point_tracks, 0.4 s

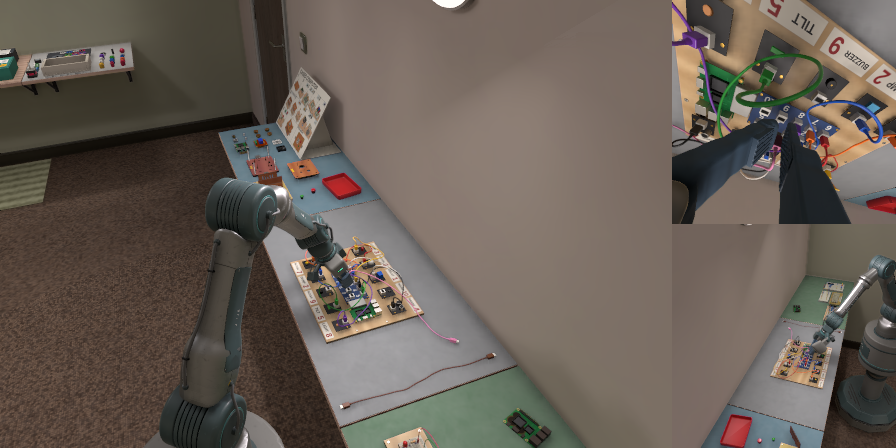R 25 163 1479, 36 57 73, -54 -52 67, 9. Base. Camera 1063, -3 -81 -58
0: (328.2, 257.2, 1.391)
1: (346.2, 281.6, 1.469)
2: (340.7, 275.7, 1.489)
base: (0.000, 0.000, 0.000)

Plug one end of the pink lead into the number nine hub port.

0: (328.5, 258.6, 1.394)
1: (346.0, 282.5, 1.473)
2: (340.9, 277.2, 1.491)
